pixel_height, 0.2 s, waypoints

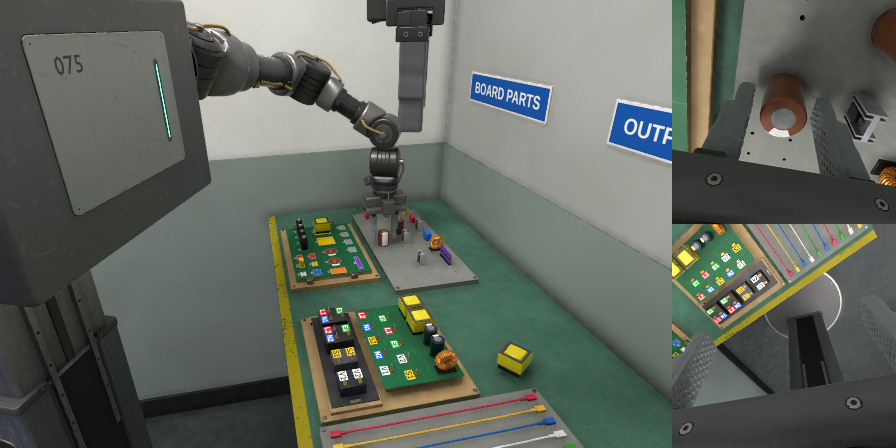R 75 75 441, 0 100 0, -20 0 -98, 110. L 117 528 1074, 0 100 0, 98 0 19, 44. Base. Camera 564, -1 42 91, 100 3 0

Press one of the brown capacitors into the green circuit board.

R412105489 L383233035500500500460 B500500500
